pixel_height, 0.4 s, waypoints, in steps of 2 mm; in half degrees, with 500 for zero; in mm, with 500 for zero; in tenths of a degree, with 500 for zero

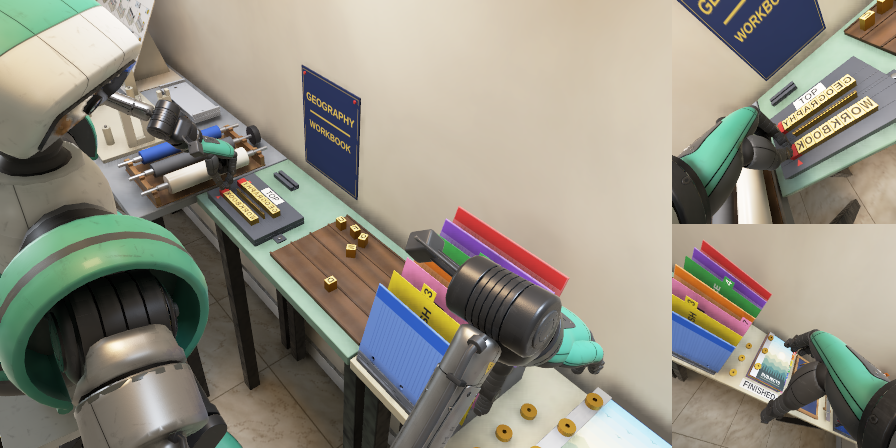R 198 493 338, 0 100 0, 82 0 58, 96, tips 15 -12 123, 21 106 124, 4 106 125, -13 107 122, -28 104 102. L -262 738 1029, -2 100 -1, -80 -2 -60, 0, tips 15 -43 124, 17 -53 126, 7 -44 66, -10 -41 59, -21 -40 54. Base. Camera 1585, 0 64 77, 100 0 0

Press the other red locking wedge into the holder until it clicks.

R520375546500500500500 L223180428500500500506t500512500i498491500m499500507r500500502l500500503 B500500500
